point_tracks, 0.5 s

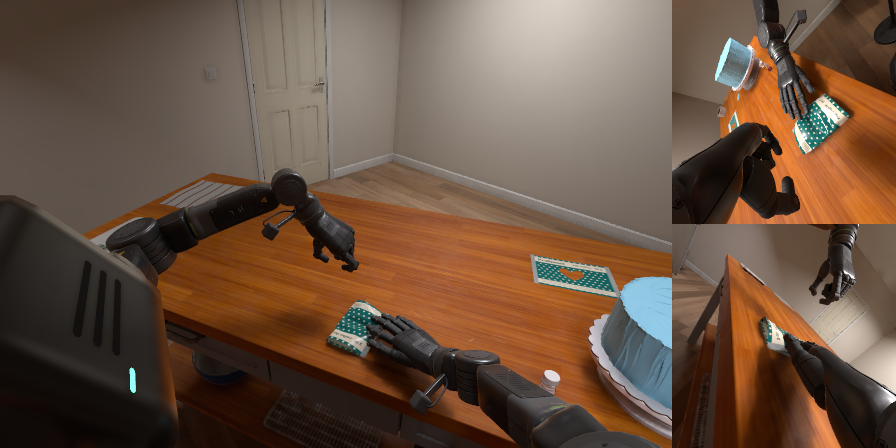R 127 302 769, -18 65 74, -52 -70 49, 28, tips 56 104 74, 26 141 101, 4 153 102, -18 145 97, -40 123 85. L 0 97 839, 6 67 74, -87 -32 36, 20, tips 17 -22 106, 17 -72 107, 6 -43 74, -10 -40 66, -22 -40 59. Camera 1513, -2 -88 -48
0: (414.3, 342.3, 0.681)
1: (401.7, 375.2, 0.758)
2: (388.2, 355.0, 0.781)
3: (0.056, 0.104, 0.074)
4: (0.026, 0.141, 0.101)
5: (0.004, 0.153, 0.102)
6: (-0.018, 0.145, 0.097)
7: (-0.040, 0.123, 0.085)
10: (331.0, 231.3, 0.750)
11: (327.3, 261.6, 0.847)
12: (342.4, 267.9, 0.832)
13: (0.017, -0.022, 0.106)
14: (0.017, -0.072, 0.107)
15: (0.006, -0.043, 0.074)
16: (-0.010, -0.040, 0.066)
17: (-0.022, -0.040, 0.059)

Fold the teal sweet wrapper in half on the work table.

0: (414.4, 348.3, 0.696)
1: (401.9, 379.9, 0.773)
2: (388.7, 359.9, 0.796)
4: (0.027, 0.143, 0.097)
10: (331.2, 231.0, 0.750)
11: (327.3, 261.5, 0.846)
12: (342.3, 267.8, 0.832)
13: (0.017, -0.023, 0.107)
15: (0.006, -0.044, 0.074)
17: (-0.021, -0.040, 0.059)
